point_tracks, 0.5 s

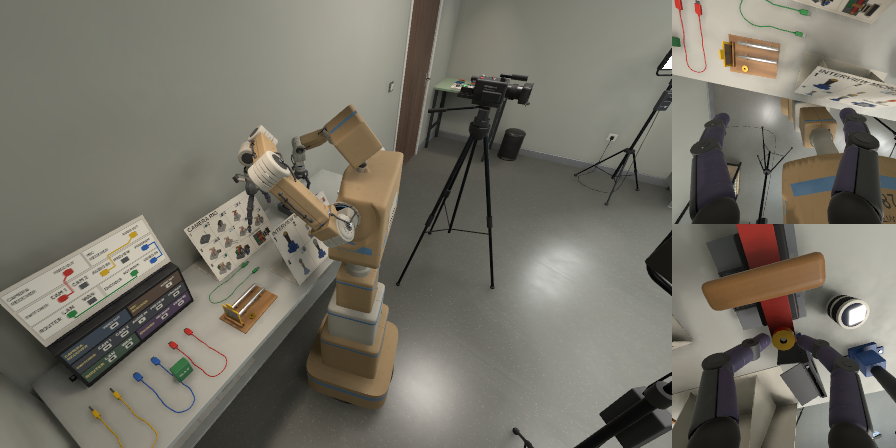R -201 -194 1882, 1 78 63, 81 -37 45, 31, tips 0 -24 146, 0 24 146. L -293 -53 1215, 0 78 63, 30 -60 74, 126, tips 0 75 146, 0 -74 147. Base. Camera 2033, 0 -78 -63
0: (299.7, 172.7, 1.807)
1: (297.5, 191.8, 1.871)
2: (304.9, 189.1, 1.894)
3: (0.000, -0.024, 0.146)
4: (0.000, 0.024, 0.146)
10: (253.6, 182.3, 1.140)
11: (267.5, 198.9, 1.270)
12: (249.1, 220.4, 1.161)
13: (0.000, 0.075, 0.146)
14: (0.000, -0.074, 0.147)
base: (0.000, 0.000, 0.000)

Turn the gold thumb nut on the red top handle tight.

0: (299.9, 173.4, 1.810)
1: (299.7, 192.9, 1.869)
2: (303.0, 189.2, 1.901)
3: (0.000, -0.022, 0.146)
4: (0.000, 0.020, 0.147)
10: (253.5, 182.4, 1.140)
11: (267.5, 198.9, 1.269)
12: (249.1, 220.5, 1.161)
